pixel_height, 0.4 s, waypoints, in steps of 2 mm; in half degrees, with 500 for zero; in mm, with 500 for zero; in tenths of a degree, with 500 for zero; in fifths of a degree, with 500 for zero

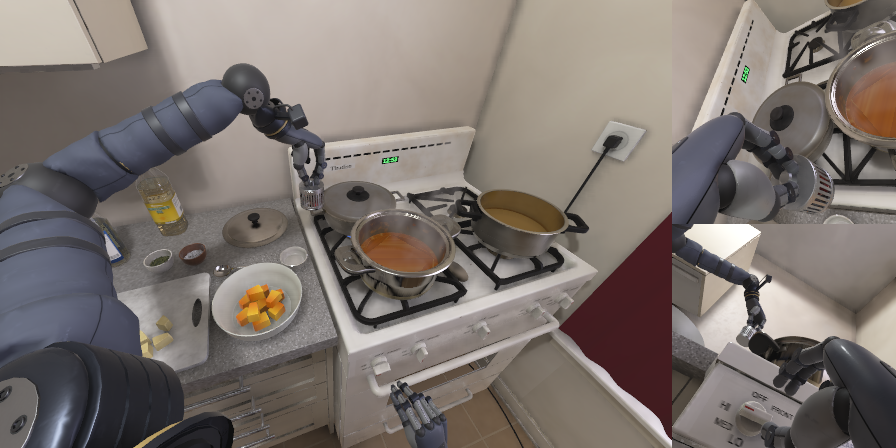R 136 652 220, -47 -1 88, 2 -100 0, 35, tips 15 22 125, 23 72 125, 6 72 125, -10 40 66, -21 39 60. L -59 280 520, 0 100 0, -69 0 -73, 6, tips 14 -39 124, 24 -59 125, 6 -63 125, -10 -43 56, -22 -42 51. Base. Head 32 38. Camera 1474, 0 61 79, 100 0 0

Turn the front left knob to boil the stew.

R396393411500500500499t500499500i500500500m500500500r500500500l500500500 L309179597500500500494t502481492i498509496m500510495r500500500l501500500 B500500500
